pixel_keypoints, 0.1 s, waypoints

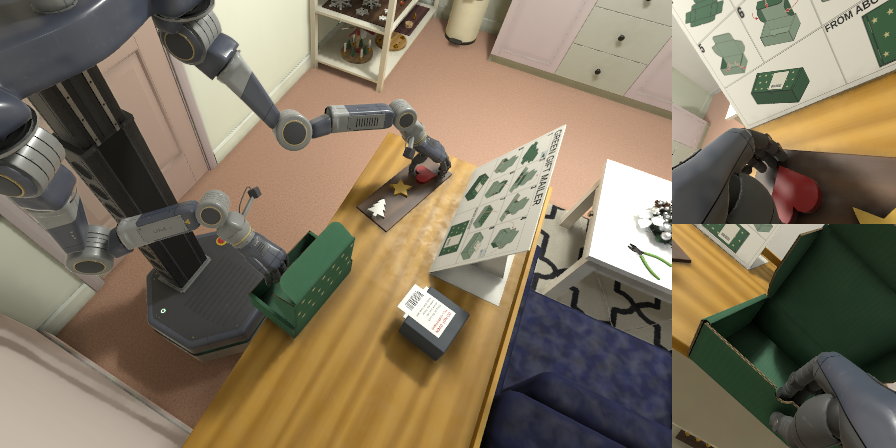R -149 117 975, 5 58 81, 88 36 -32, 0, tips 16 40 123, 22 54 125, 5 51 125, -12 50 122, -28 50 109. L 281 -158 1194, -3 54 84, -99 -10 3, 76, tips 15 -1 124, 21 -92 125, 4 -92 125, -13 -93 121, -27 -93 108. Base. Camera 933, 3 -54 -84

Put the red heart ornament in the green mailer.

R432534495438569496444573496t501516493i498492497m500495498r500498499l500500500 L598382500576422500601425501t500488500i500510500m500510500r500511500l500509502 B500499500
